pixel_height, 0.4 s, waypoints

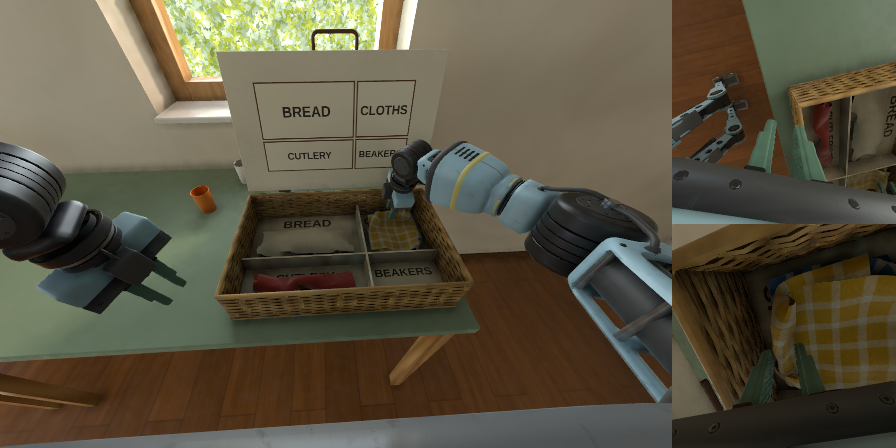R 171 466 514, -1 97 24, 6 24 -97, 26. L -263 324 173, 14 98 10, 35 -15 92, 20. Base. Head -3 46. Camera 531, 0 72 70, 100 0 0

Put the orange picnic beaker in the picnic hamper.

R393201102502500501500 B500500500 E501499
